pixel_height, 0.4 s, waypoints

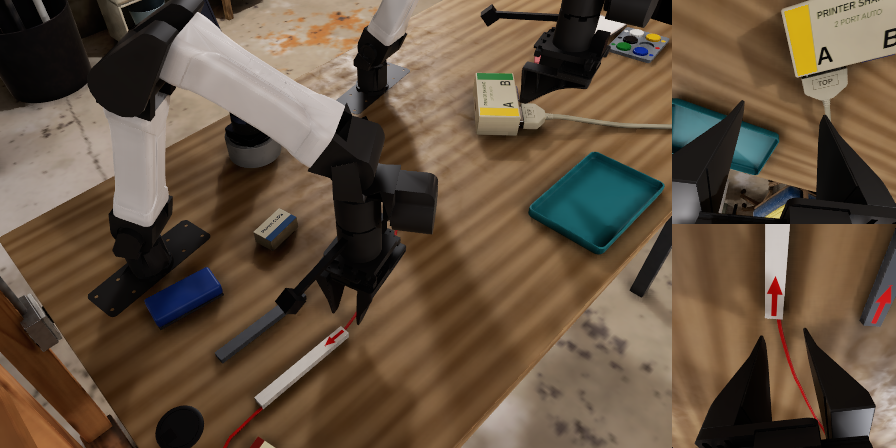R -24 634 437, 1 100 -1, -85 2 52, 37. L 301 538 816, 0 100 1, 55 -1 83, 73. Camera 661, -4 72 69, 100 6 0

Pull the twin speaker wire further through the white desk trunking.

R315297077500511498515 L531085123500501500500
